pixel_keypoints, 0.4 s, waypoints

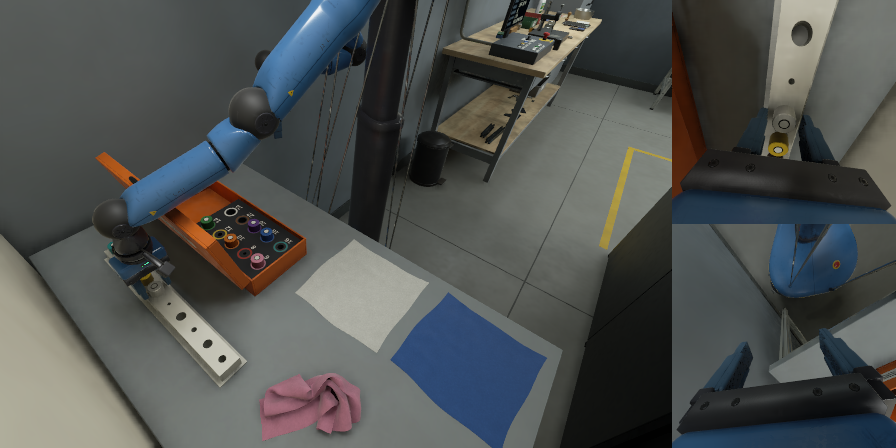R -228 -349 1183, -4 72 69, 43 63 -64, 94. L -425 143 758, -10 68 72, -64 51 -58, 45. Base. Camera 701, 4 -73 -69

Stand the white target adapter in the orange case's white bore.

R434307500 L302545506 B500500500
